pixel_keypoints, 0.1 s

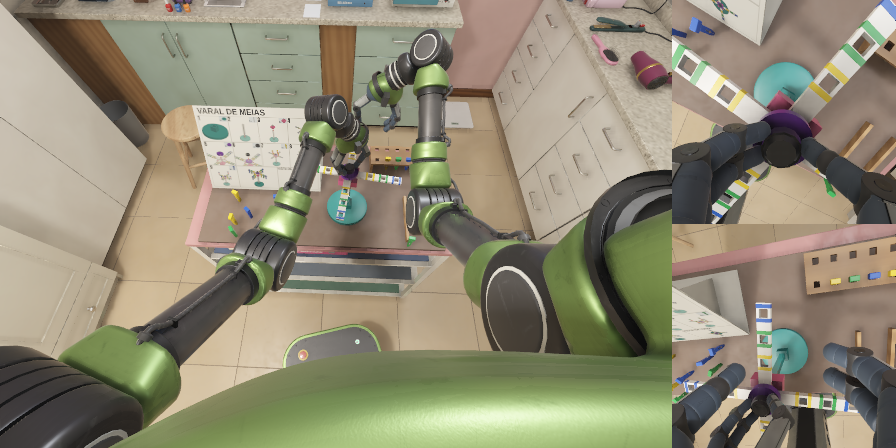R 107 -294 807, -14 38 91, 99 13 10, 65, tips 0 -42 145, 12 41 147, -12 41 147. L 41 -172 833, -2 44 90, 92 -34 18, 25, tips 0 21 145, 12 -20 146, -12 -22 146. Base. Camera 934, 0 -44 -90

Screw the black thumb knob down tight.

R548296500521343500551350501t500499500i500501500m500501500 L515369499520411496506413503t500501500i500499500m500499500 B500500500
